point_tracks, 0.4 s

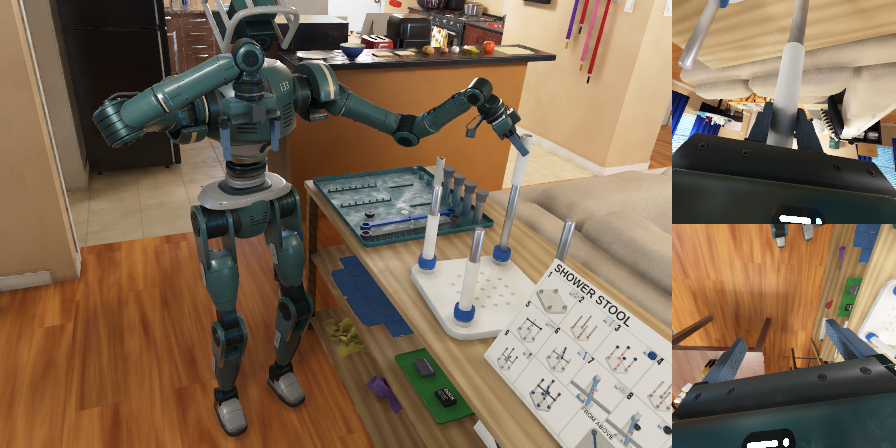R -192 -169 1195, -4 88 48, 81 -25 53, 110. L 526 -211 1477, 67 71 23, 20 -47 86, 31. Base. Camera 909, 4 -88 -48
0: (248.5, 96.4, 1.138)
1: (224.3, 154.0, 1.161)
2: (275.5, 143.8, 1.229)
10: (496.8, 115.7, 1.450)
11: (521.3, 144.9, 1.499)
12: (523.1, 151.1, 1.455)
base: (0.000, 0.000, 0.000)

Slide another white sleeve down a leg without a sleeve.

0: (248.5, 96.4, 1.138)
1: (224.3, 154.0, 1.161)
2: (275.5, 143.8, 1.230)
10: (492.0, 140.8, 1.485)
11: (516.6, 170.6, 1.521)
12: (517.2, 173.3, 1.504)
